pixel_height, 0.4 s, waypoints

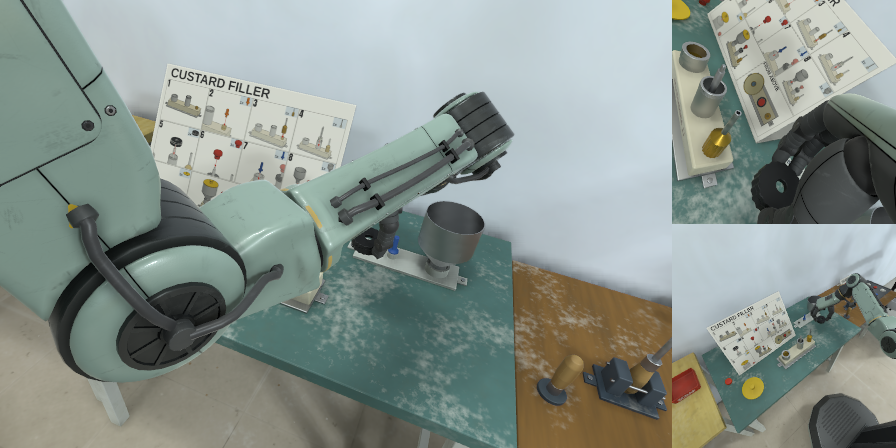R 98 376 500, 1 100 1, -39 0 92, 46, tips 19 23 148, 31 88 150, 8 88 150, -14 51 68. Camera 545, 7 58 81, 99 -11 0

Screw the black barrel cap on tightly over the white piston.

R289198198499456501485t501519496i499489498m500490497r500499500
